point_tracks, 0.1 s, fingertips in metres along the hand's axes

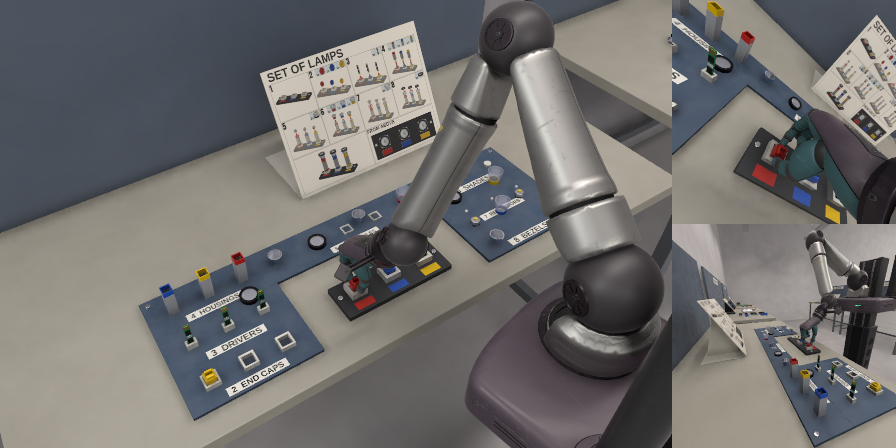R 38 112 1204, 1 70 72, -55 -59 59, 11, tips 15 29 125, 15 64 125, 7 45 62, -10 42 56, -22 42 51. Camera 962, -3 -71 -70
0: (355.0, 238.7, 1.118)
1: (359.0, 285.4, 1.195)
2: (350.0, 275.2, 1.213)
3 thumb: (0.015, 0.029, 0.125)
4 index: (0.015, 0.064, 0.125)
5 middle: (0.007, 0.045, 0.062)
6 ring: (-0.010, 0.042, 0.056)
7 little: (-0.022, 0.042, 0.051)

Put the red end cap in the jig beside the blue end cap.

0: (355.0, 238.7, 1.118)
1: (360.2, 286.9, 1.192)
2: (348.8, 273.8, 1.215)
3 thumb: (0.015, 0.023, 0.125)
4 index: (0.015, 0.070, 0.125)
5 middle: (0.007, 0.044, 0.068)
6 ring: (-0.010, 0.041, 0.060)
7 little: (-0.022, 0.041, 0.054)
